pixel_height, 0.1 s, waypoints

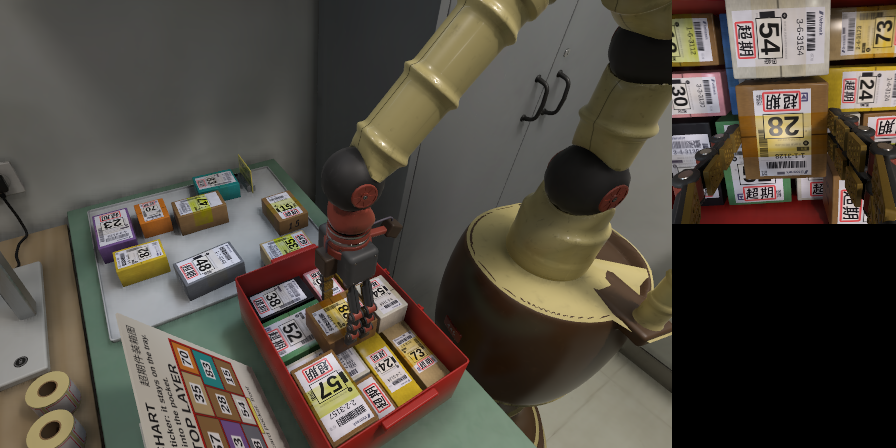R 37 559 423, 1 100 0, 53 0 -85, 84. Base. Camera 672, 3 65 76, 100 -5 0

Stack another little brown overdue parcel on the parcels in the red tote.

R340311113500501500505 B500500500
